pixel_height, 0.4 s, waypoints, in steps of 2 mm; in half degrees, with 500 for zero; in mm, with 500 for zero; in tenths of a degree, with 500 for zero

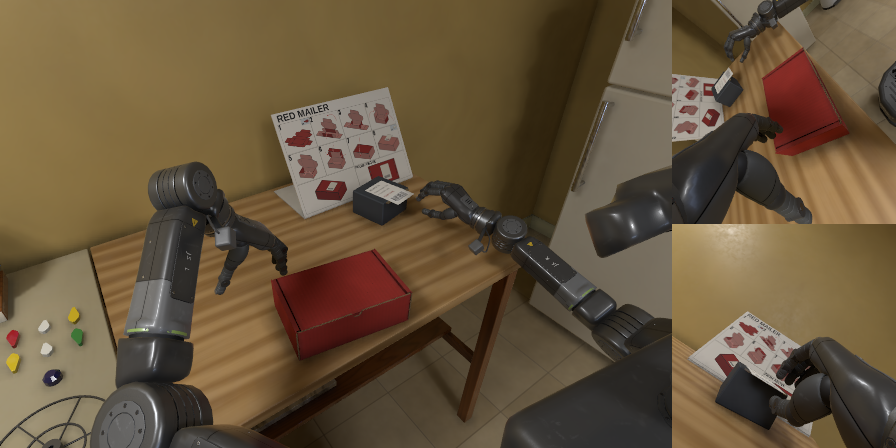R 222 572 907, -65 47 59, -35 -88 32, 23, tips 15 28 125, 21 66 125, 4 66 126, -12 66 122, -28 69 109. L -157 493 543, -15 99 -3, -80 -14 -58, 96, tips 15 13 123, 21 -107 123, 4 -108 125, -12 -108 121, -28 -105 102. Base. Camera 1496, -1 57 82, 100 2 0

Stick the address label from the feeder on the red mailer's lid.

R415201460t500500500i500500500m500500500r500500500l500500500 L252277502t500500500i500500500m500500500r500500500l500500500 B500500500
